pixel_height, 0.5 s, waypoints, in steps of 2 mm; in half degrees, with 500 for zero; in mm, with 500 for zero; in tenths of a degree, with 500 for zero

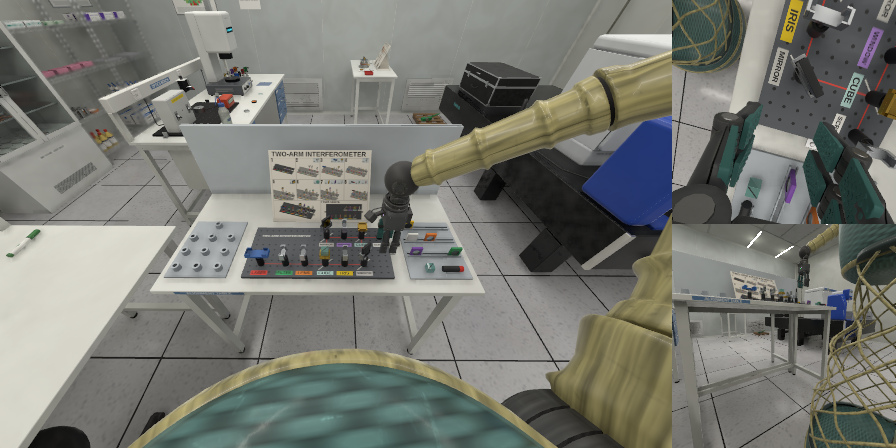R 160 541 463, -1 100 0, 0 0 100, 52. Base. Camera 1558, 0 71 71, 100 0 0

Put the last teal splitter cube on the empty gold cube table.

R435246498500500499500 B500500500
